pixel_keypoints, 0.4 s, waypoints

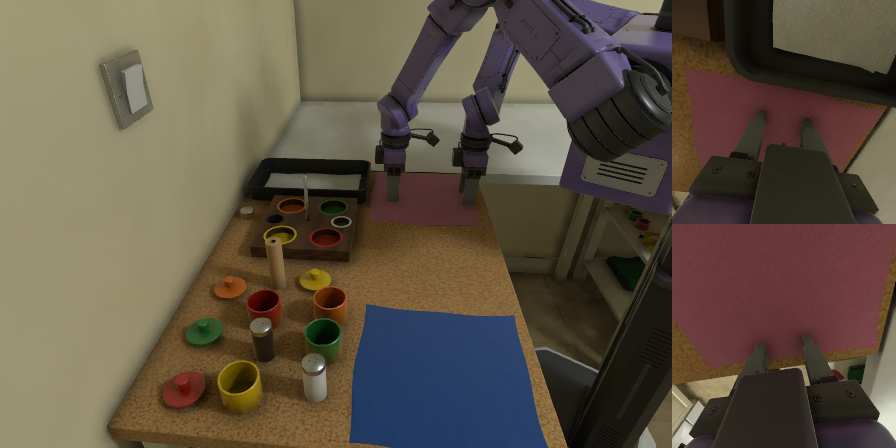R 320 -74 1046, 2 84 55, 12 -55 83, 50. L 142 -83 1070, 3 83 55, 12 -55 83, 50. Base. Camera 532, -3 -84 -55

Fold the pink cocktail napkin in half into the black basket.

R637387502631464505627445499 L558384501556441498555459504 B500500500
